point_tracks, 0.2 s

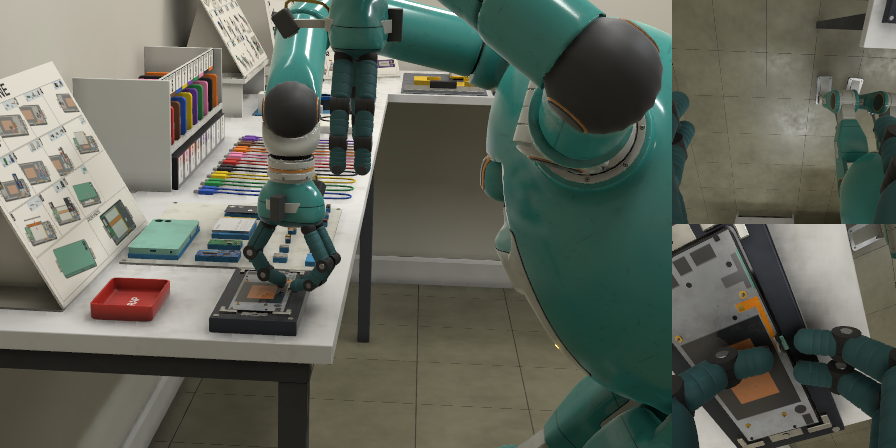R -59 84 1459, -1 96 26, 92 12 -39, 12, tips 0 -16 130, 12 14 131, -12 13 130. L 19 -80 1106, -2 96 26, 9 -26 96, 126, tips 0 75 145, 12 -74 147, -12 -74 147. Base. Camera 1251, 2 -96 -26
0: (290.0, 197.9, 1.427)
1: (278.5, 285.5, 1.465)
2: (300.9, 289.0, 1.452)
3: (0.000, -0.016, 0.130)
4: (0.012, 0.014, 0.131)
5: (-0.012, 0.013, 0.130)
10: (357.9, 19.3, 1.074)
11: (359.6, 129.0, 1.176)
12: (349.1, 157.5, 1.036)
13: (0.000, 0.075, 0.145)
14: (0.012, -0.074, 0.147)
15: (-0.012, -0.074, 0.147)
base: (0.000, 0.000, 0.000)

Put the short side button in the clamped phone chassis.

0: (290.0, 197.1, 1.427)
1: (278.4, 284.8, 1.465)
2: (301.1, 288.3, 1.452)
4: (0.012, 0.014, 0.130)
5: (-0.012, 0.014, 0.130)
